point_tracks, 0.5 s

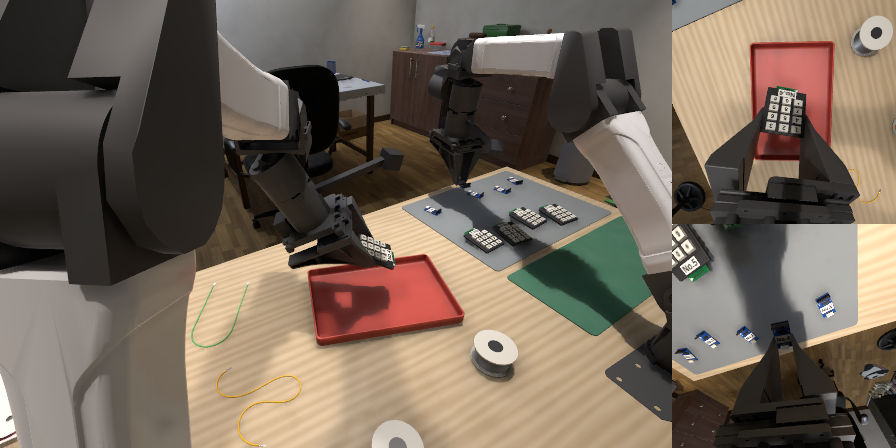R 280 -101 742, 1 80 60, -95 20 -25, 19. L 49 37 495, 48 68 56, -2 64 -77, 50. Camera 396, -4 -84 -54
0: (472.3, 125.9, 0.670)
1: (467.0, 176.6, 0.747)
2: (452.2, 179.6, 0.737)
10: (328.2, 188.4, 0.429)
11: (368.9, 264.8, 0.469)
12: (366.4, 232.0, 0.522)

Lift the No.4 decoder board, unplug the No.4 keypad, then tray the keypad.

0: (466.4, 138.2, 0.699)
1: (462.3, 187.6, 0.770)
2: (452.0, 190.1, 0.761)
10: (334.7, 191.1, 0.434)
11: (371.9, 268.2, 0.470)
12: (370.1, 241.9, 0.518)
